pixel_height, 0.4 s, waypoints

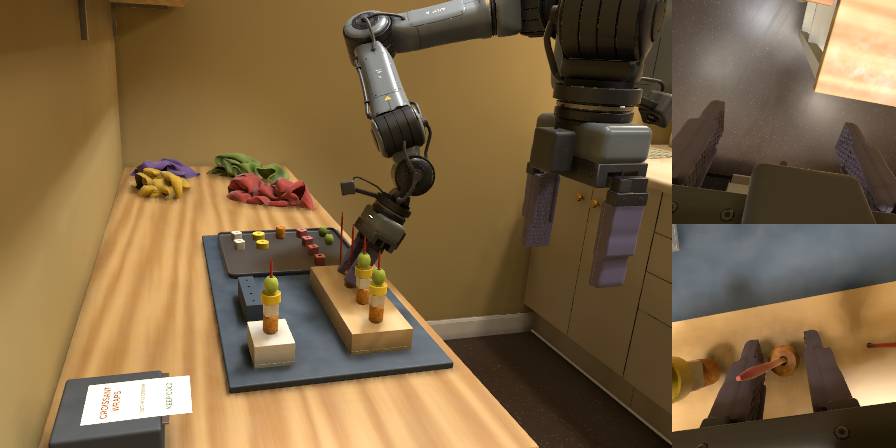R 43 398 980, -48 87 -13, -26 0 96, 33. L 225 178 514, 0 100 0, -27 0 96, 94. Base. Camera 471, 1 30 95, 100 -4 0

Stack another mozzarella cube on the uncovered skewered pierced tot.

R370253102500498500500 L568251293 B500500500
